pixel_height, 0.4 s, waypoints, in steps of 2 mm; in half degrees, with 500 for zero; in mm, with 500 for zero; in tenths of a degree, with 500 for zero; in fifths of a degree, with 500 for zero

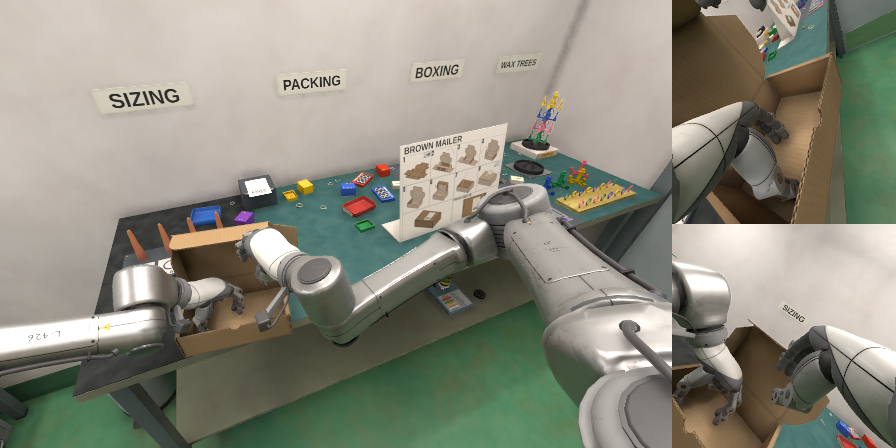R -165 435 440, -39 80 45, -52 -59 62, 28, tips 15 29 134, 26 73 135, 7 73 135, -11 43 71. L -263 609 434, 0 100 2, -55 1 -84, 65, tips 12 -9 133, 26 -90 135, 7 -90 135, -11 -43 69. Base. Head -23 37. Camera 1447, 0 60 80, 100 0 0

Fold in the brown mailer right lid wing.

R273268501486471487531t497483500i500517501m500517500r500500500 L223322413501500500497t500497500i500501501m500500500r500500500
